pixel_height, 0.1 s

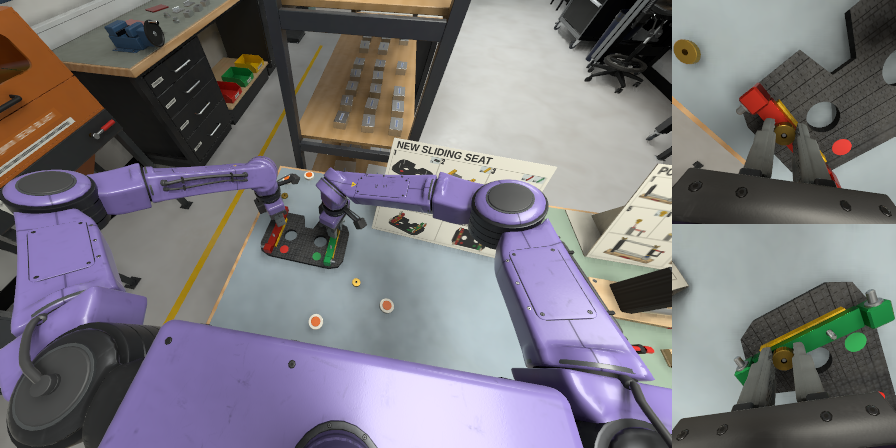R -3 622 364, 0 100 0, -50 0 -87, 23. L -189 621 407, 0 100 0, 49 0 -87, 23. Base. Head 9 58. Camera 676, 0 85 53, 100 0 0

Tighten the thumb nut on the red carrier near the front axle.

R334229054499500500511 L278218053500501500511 B500500500
